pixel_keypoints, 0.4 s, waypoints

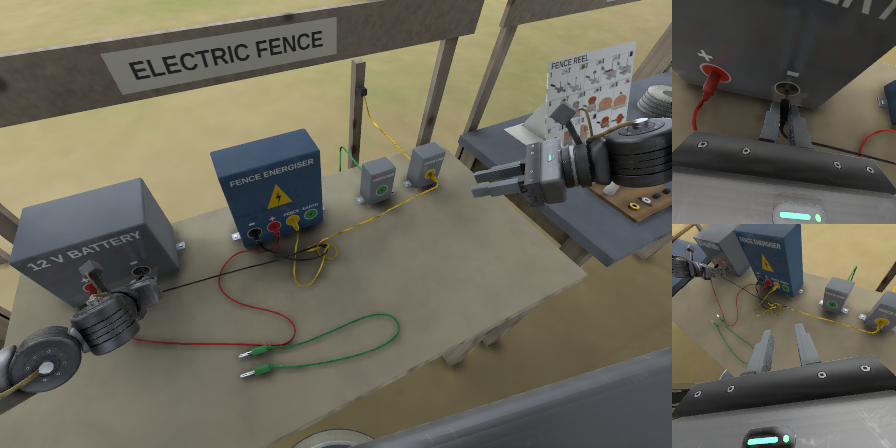R 260 -72 557, -75 11 65, 40 -70 59, 30. L -440 134 699, -33 -13 94, 91 -32 27, 12. Base. Camera 680, 0 -64 -77

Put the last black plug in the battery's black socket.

R725416501 L289599527309570520299575525 B500500500
